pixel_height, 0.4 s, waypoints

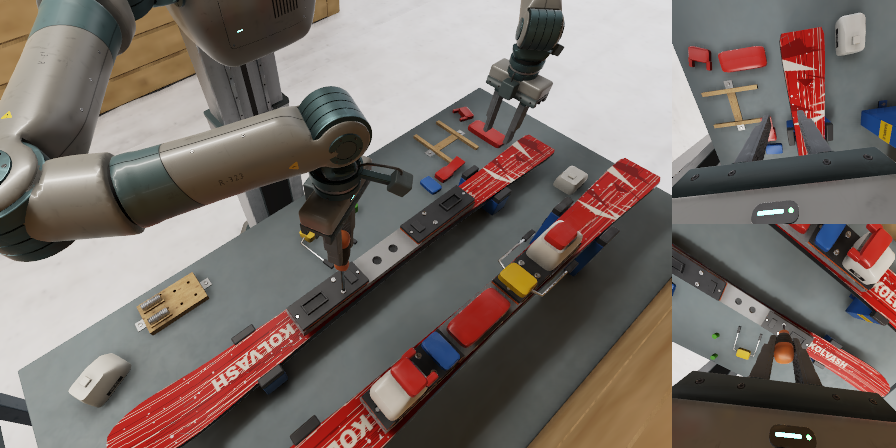R -15 539 332, 0 100 0, -46 0 -89, 29. L 385 657 743, 0 100 0, 62 0 -78, 50. Base. Camera 801, -3 81 58, 100 4 0

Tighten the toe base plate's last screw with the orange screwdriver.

R340250256500588500471 L497131144 B500500500
